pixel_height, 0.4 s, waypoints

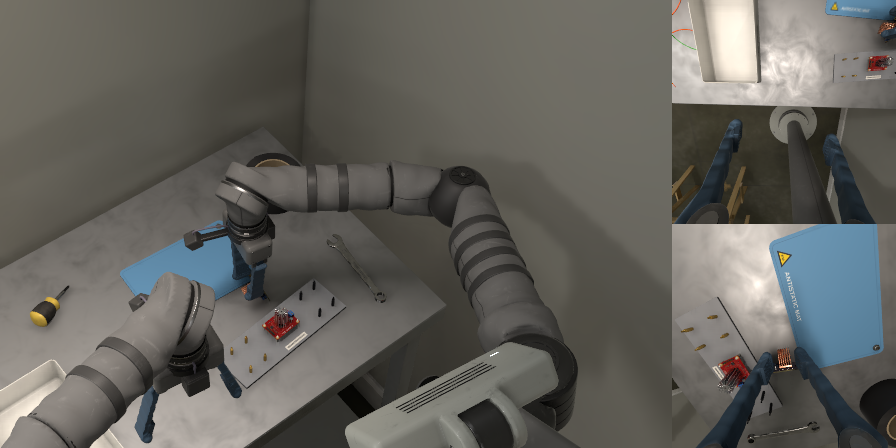R -64 1495 1032, 0 100 0, -49 0 87, 33. L -127 1311 686, 0 100 0, 85 0 53, 124. Camera 1542, 5 79 61, 100 -6 0

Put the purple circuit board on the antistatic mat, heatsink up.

R253274057
